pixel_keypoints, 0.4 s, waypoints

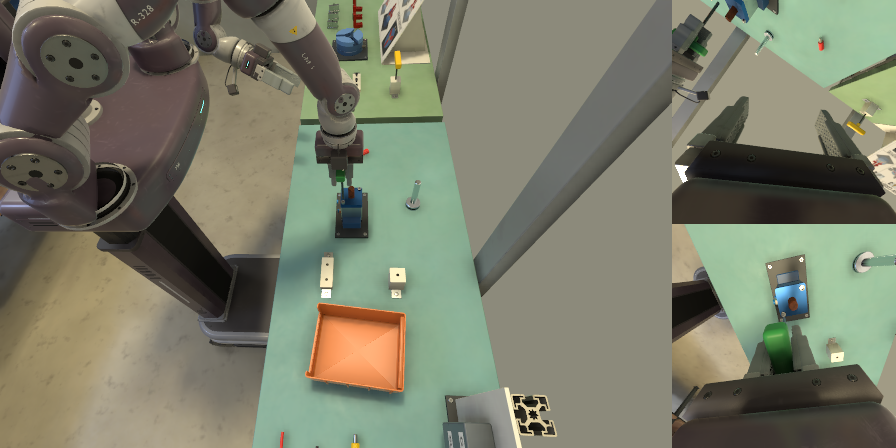R 13 -105 730, 6 53 84, 100 1 -7, 24. L -115 -367 833, 88 43 18, 9 -54 83, 94. Base. Camera 1602, -6 -53 -85

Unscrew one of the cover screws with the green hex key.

R502379522500436518509435520 L413254500 B500500500
